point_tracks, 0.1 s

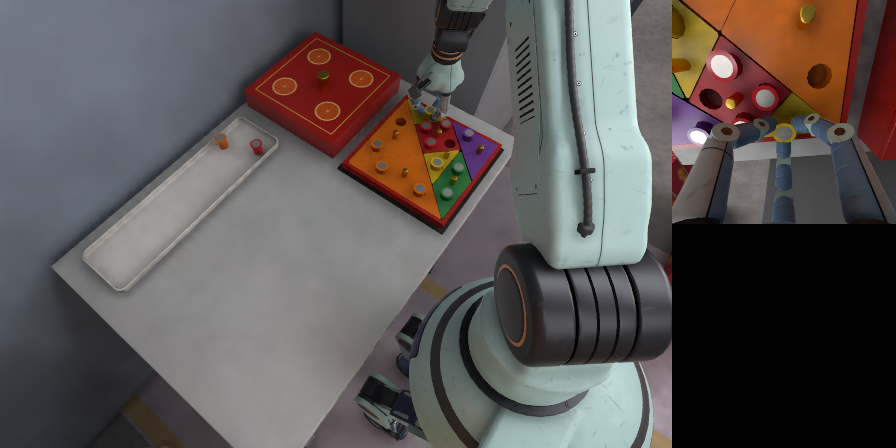R 218 -262 919, 1 47 88, -28 -84 45, 19, tips 0 -17 146, 16 9 146, -15 8 146. Base. Camera 1514, -1 -47 -88
0: (441.4, 66.5, 0.814)
1: (433.0, 115.3, 0.911)
2: (426.4, 103.1, 0.928)
3: (0.000, -0.017, 0.146)
4: (0.016, 0.009, 0.146)
5: (-0.015, 0.008, 0.146)
base: (0.000, 0.000, 0.000)

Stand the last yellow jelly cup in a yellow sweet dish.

0: (440.8, 68.6, 0.818)
1: (431.3, 114.5, 0.918)
2: (427.2, 106.9, 0.929)
3: (0.000, -0.009, 0.143)
4: (0.005, 0.004, 0.141)
5: (-0.005, 0.002, 0.141)
